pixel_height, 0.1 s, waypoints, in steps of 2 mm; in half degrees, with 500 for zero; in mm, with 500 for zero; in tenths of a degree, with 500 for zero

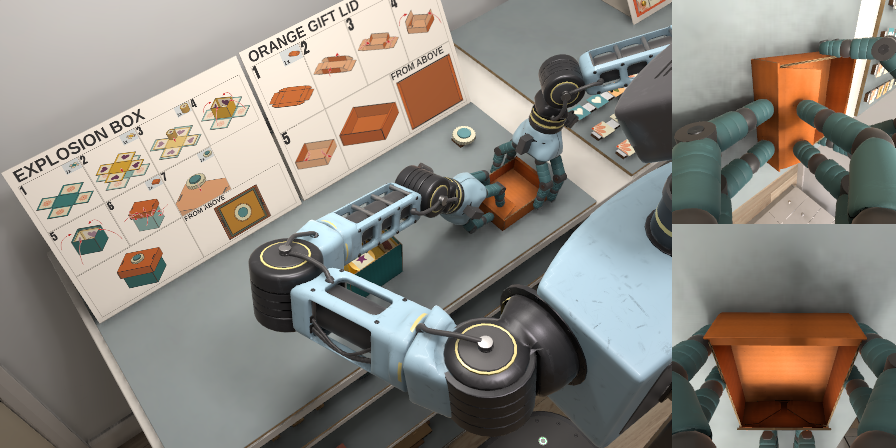R 270 999 826, -16 98 -12, 61 0 -80, 91, tips 19 -52 131, 19 55 132, -19 53 132, -19 -53 131. L 192 981 764, 57 71 42, 57 -70 42, 16, tips 19 17 131, 19 -16 131, -19 -16 131, -19 16 131. Base. Camera 1870, -6 80 60, 100 8 0

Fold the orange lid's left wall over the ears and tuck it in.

R522180436500499500485t500516501i500474501m500474501r500525500 L486203442479500529499t500500500i500500500m500500500r500501501 B500500500
